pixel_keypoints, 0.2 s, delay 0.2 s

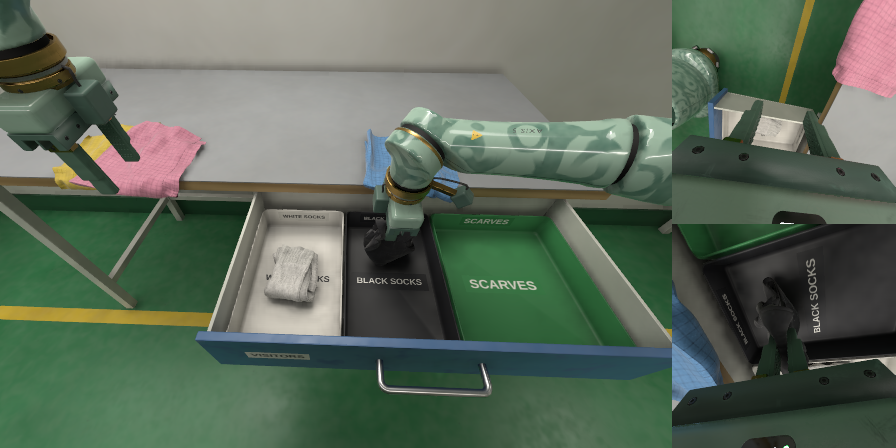R 105 14 528, -2 56 83, -3 83 -56, 10. L -300 -76 377, 1 60 80, 1 -80 60, 55. Base. Head 0 48. Camera 515, 0 -67 -74

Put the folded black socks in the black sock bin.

R567486503553528504553545512 L207283500 B500500500
